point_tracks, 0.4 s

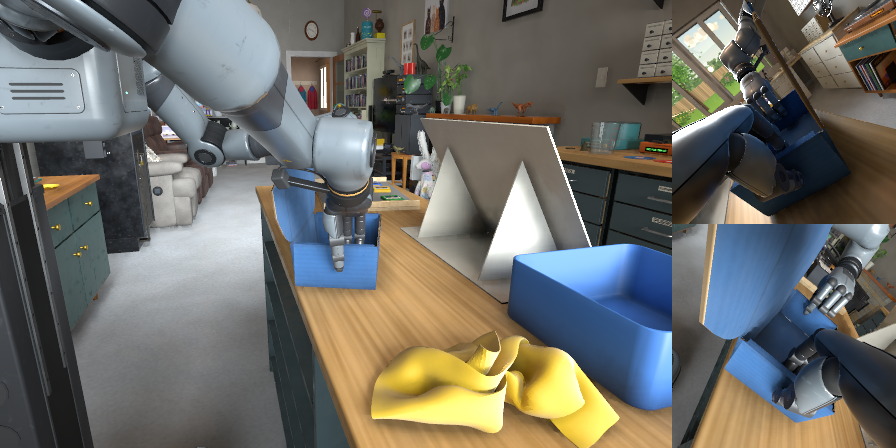R 5 59 693, 0 96 28, 7 -28 96, 4, tips 16 38 124, 25 58 124, 6 58 124, -13 57 121. L 17 -4 887, -1 100 -9, 4 9 100, 6, tips 22 -25 125, 24 -49 120, 6 -45 74, -13 -40 67. Base. Camera 1096, -1 -96 -27
0: (337.8, 187.1, 0.659)
1: (337.5, 261.6, 0.681)
2: (338.4, 256.3, 0.704)
3: (0.016, 0.038, 0.124)
4: (0.025, 0.058, 0.124)
5: (0.006, 0.058, 0.124)
6: (-0.013, 0.057, 0.121)
10: (343.3, 165.1, 0.898)
11: (343.0, 221.7, 0.900)
12: (342.7, 220.6, 0.875)
13: (0.022, -0.025, 0.125)
14: (0.024, -0.049, 0.120)
15: (0.006, -0.045, 0.074)
16: (-0.013, -0.040, 0.067)
base: (0.000, 0.000, 0.000)

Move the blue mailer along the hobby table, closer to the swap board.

0: (339.2, 173.8, 0.655)
1: (339.6, 248.8, 0.679)
2: (340.0, 244.7, 0.698)
3: (0.020, 0.064, 0.113)
4: (0.024, 0.045, 0.119)
5: (0.006, 0.052, 0.122)
6: (-0.014, 0.055, 0.120)
10: (341.8, 156.8, 0.894)
11: (341.6, 213.5, 0.892)
12: (341.6, 212.4, 0.872)
13: (0.023, -0.032, 0.123)
14: (0.023, -0.041, 0.115)
15: (0.006, -0.044, 0.075)
